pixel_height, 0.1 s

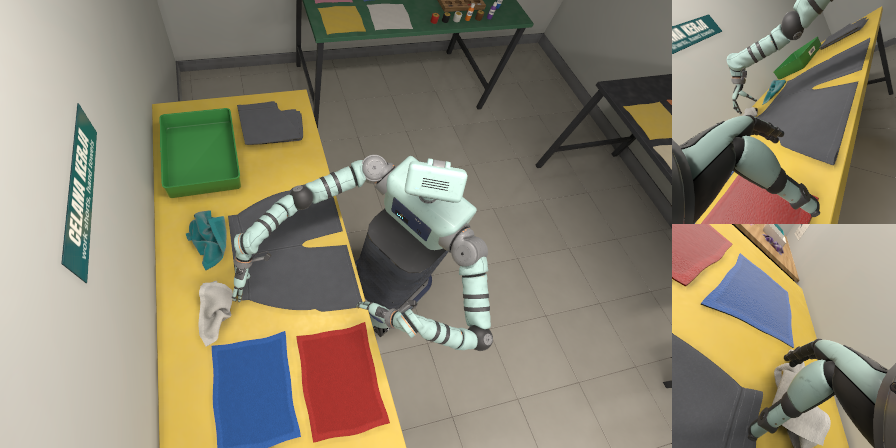R -217 1430 524, 0 100 0, -31 0 -95, 81, tips 13 -10 103, 18 89 104, 3 90 105. L 259 1416 447, -9 97 24, 92 17 -36, 81, tips 13 10 103, 18 -89 104, 3 -89 105. Base. Camera 1532, 8 87 49, 100 -9 0

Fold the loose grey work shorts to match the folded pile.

R243287102t500500500i500500500m500500500 L362301109490521501500 B500500500
